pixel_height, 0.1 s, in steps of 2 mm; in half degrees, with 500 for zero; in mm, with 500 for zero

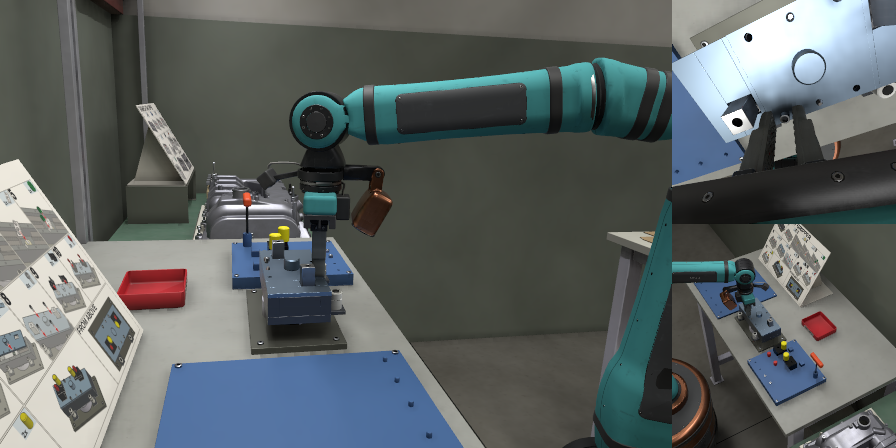R -19 257 797, 0 100 0, -2 0 100, 18. Camera 1241, 1 23 97, 100 -3 0

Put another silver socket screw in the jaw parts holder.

R318265492500500500500
